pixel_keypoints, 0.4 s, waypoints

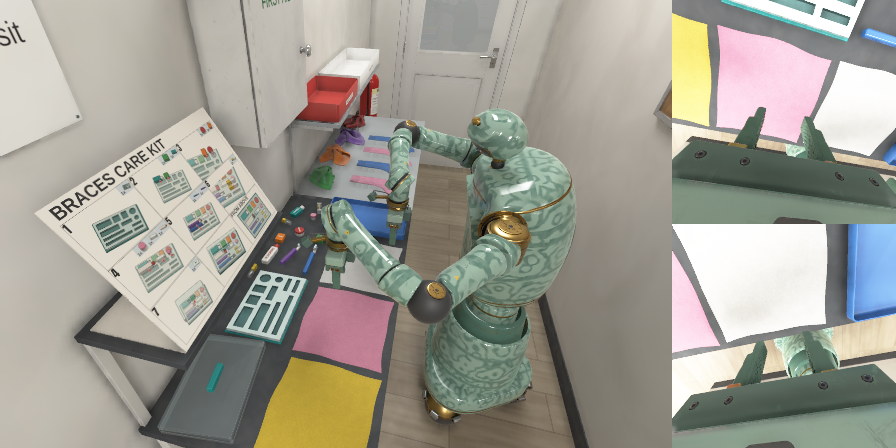R 193 39 1208, 0 80 60, 24 -59 77, 51. L 9 149 1010, 1 79 61, 23 -60 77, 50. Base. Camera 887, 0 -80 -60

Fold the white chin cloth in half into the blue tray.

R557495510 L495505649498538636492559643 B500500500
